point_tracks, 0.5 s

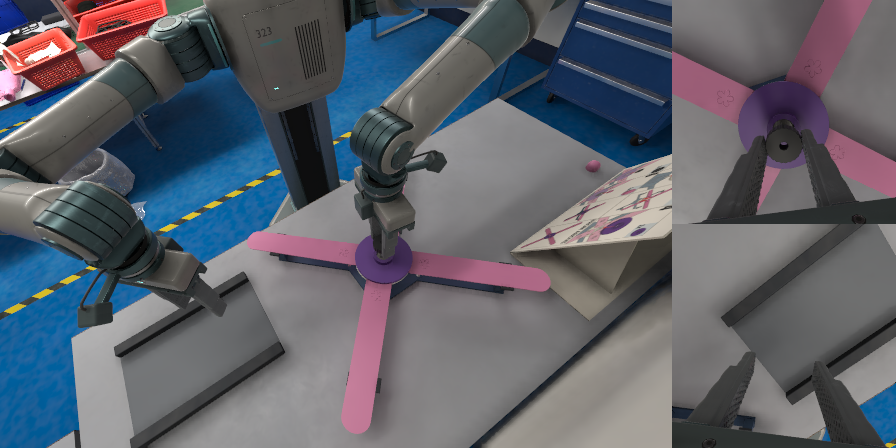R -240 143 553, 12 57 82, -97 -11 22, 64. L 94 37 627, 12 57 82, 38 73 -56, 39. Base. Camera 680, -12 -57 -82
0: (160.9, 274.3, 0.455)
1: (220.7, 307.5, 0.544)
2: (179.6, 299.4, 0.562)
10: (381.7, 204.5, 0.529)
11: (388.3, 252.7, 0.610)
12: (374.9, 230.2, 0.643)
base: (0.000, 0.000, 0.000)

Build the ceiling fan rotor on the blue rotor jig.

10: (382.3, 205.8, 0.533)
11: (387.7, 251.5, 0.617)
12: (376.6, 232.9, 0.644)
